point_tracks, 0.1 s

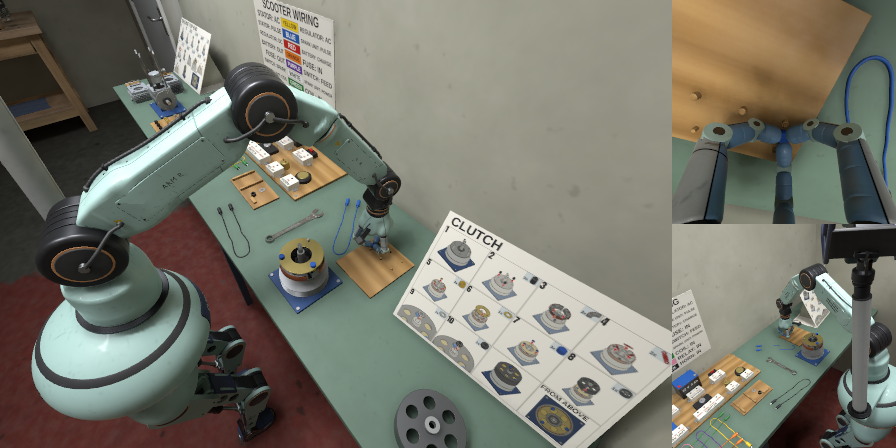R 112 66 931, 1 68 73, -46 -65 61, 8, tips 0 -12 132, 10 6 132, -11 6 132. Base. Camera 736, -2 -68 -73
0: (375.6, 217.1, 0.844)
1: (374.8, 248.3, 0.923)
2: (369.8, 241.8, 0.940)
3: (0.000, -0.012, 0.132)
4: (0.010, 0.006, 0.132)
5: (-0.011, 0.006, 0.132)
base: (0.000, 0.000, 0.000)

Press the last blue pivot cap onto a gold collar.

0: (375.8, 215.5, 0.839)
1: (374.2, 246.0, 0.921)
2: (370.7, 241.4, 0.933)
3: (0.000, -0.009, 0.129)
4: (0.005, 0.003, 0.128)
5: (-0.006, 0.003, 0.128)
